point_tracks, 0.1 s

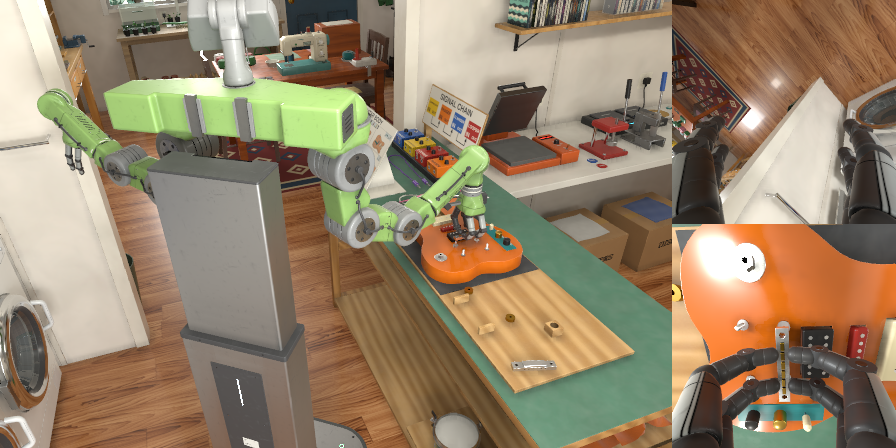R 403 35 1576, 5 85 52, -32 -48 82, 7, tips 18 -12 130, 18 11 130, -18 12 130, -18 -12 130. L -826 -241 1726, -2 43 90, -45 80 -39, 126, tips 18 74 147, 18 -74 147, -18 -74 147, -18 74 147. Base. Camera 966, -5 -85 -52
0: (469.4, 200.1, 1.514)
1: (468.4, 236.6, 1.564)
2: (463.7, 232.1, 1.587)
3: (0.018, -0.012, 0.130)
4: (0.018, 0.011, 0.130)
5: (-0.018, 0.012, 0.130)
6: (-0.018, -0.012, 0.130)
10: (74.4, 130.3, 1.618)
11: (76.1, 168.0, 1.698)
12: (103.7, 135.6, 1.755)
13: (0.018, 0.074, 0.147)
14: (0.018, -0.074, 0.147)
15: (-0.018, -0.074, 0.147)
16: (-0.018, 0.074, 0.147)
base: (0.000, 0.000, 0.000)

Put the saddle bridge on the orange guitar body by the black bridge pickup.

0: (469.1, 201.9, 1.517)
1: (467.6, 237.7, 1.571)
2: (464.1, 234.4, 1.587)
3: (0.018, -0.006, 0.127)
4: (0.018, -0.001, 0.123)
5: (-0.018, -0.001, 0.123)
6: (-0.018, 0.003, 0.121)
10: (74.4, 130.3, 1.618)
11: (76.1, 168.0, 1.698)
12: (103.7, 135.7, 1.755)
